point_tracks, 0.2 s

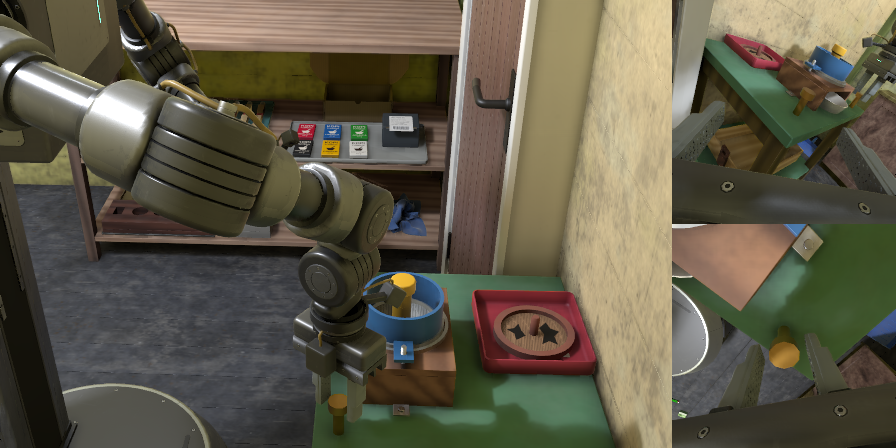R 4 226 1045, 0 85 52, 77 33 -54, 41. L -31 -19 1426, 63 48 -60, -74 15 -66, 110. Camera 793, 0 -85 -52
0: (338.3, 326.6, 0.982)
1: (319.8, 390.3, 1.061)
2: (356.7, 411.8, 1.028)
10: (276.2, 180.9, 1.499)
11: (287.9, 217.4, 1.384)
12: (344.3, 207.0, 1.469)

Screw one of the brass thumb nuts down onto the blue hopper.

0: (338.4, 326.5, 0.982)
1: (331.7, 397.1, 1.050)
2: (344.4, 404.5, 1.039)
10: (276.2, 180.9, 1.499)
11: (287.9, 217.4, 1.384)
12: (344.4, 207.0, 1.469)
